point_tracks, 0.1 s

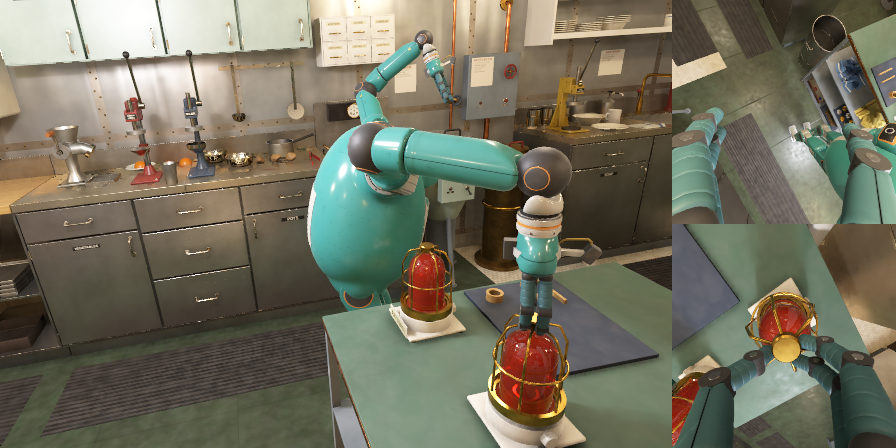R 310 148 680, 9 94 34, -31 35 -88, 20, tips 0 -18 145, 12 23 146, -12 15 146. L 431 -495 1667, 39 92 6, -30 19 -93, 126, tips 0 75 145, 12 -74 147, -12 -74 147. Base. Camera 617, -6 -93 -37
0: (535.6, 246.8, 0.640)
1: (529.0, 309.6, 0.698)
2: (531.2, 323.2, 0.662)
3: (0.000, -0.018, 0.145)
4: (0.012, 0.023, 0.146)
5: (-0.012, 0.015, 0.146)
10: (434.0, 66.9, 1.659)
11: (444.5, 94.3, 1.599)
12: (446.7, 97.4, 1.735)
13: (0.000, 0.075, 0.145)
14: (0.012, -0.074, 0.147)
15: (-0.012, -0.074, 0.147)
base: (0.000, 0.000, 0.000)

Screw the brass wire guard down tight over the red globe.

0: (538.0, 248.4, 0.643)
1: (533.7, 314.4, 0.691)
2: (527.4, 321.0, 0.675)
3: (0.000, 0.004, 0.135)
4: (0.012, 0.003, 0.140)
5: (-0.012, 0.001, 0.140)
10: (434.0, 66.7, 1.658)
11: (444.6, 94.1, 1.597)
12: (446.8, 97.3, 1.734)
